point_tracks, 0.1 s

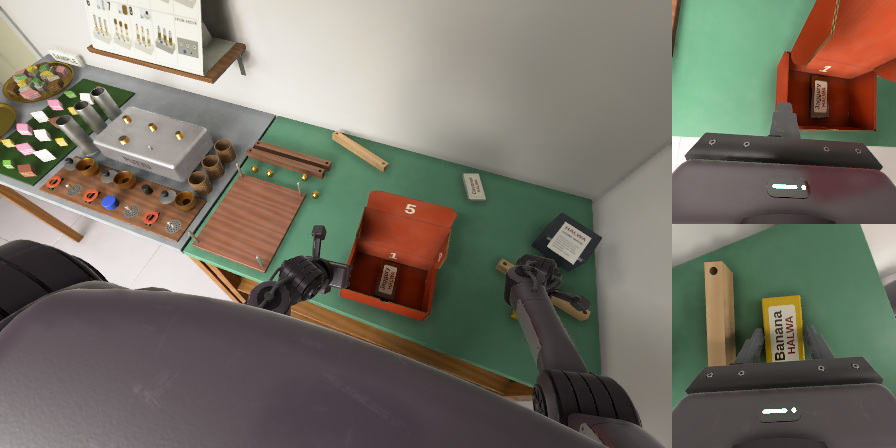R 530 249 807, 40 69 60, -59 69 -41, 60. L 8 108 761, 35 3 94, 92 17 -35, 0. Base. Camera 840, 0 -51 -86
0: (535.4, 292.0, 0.735)
1: (540.6, 305.3, 0.823)
2: (530.8, 330.0, 0.791)
10: (319.1, 271.8, 0.648)
11: (342.0, 267.2, 0.757)
12: (334.5, 265.4, 0.764)
base: (0.000, 0.000, 0.000)

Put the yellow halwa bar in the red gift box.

0: (535.1, 292.3, 0.735)
1: (540.1, 305.9, 0.823)
2: (530.7, 329.8, 0.792)
10: (319.2, 271.6, 0.649)
11: (342.1, 267.0, 0.758)
12: (334.6, 265.2, 0.765)
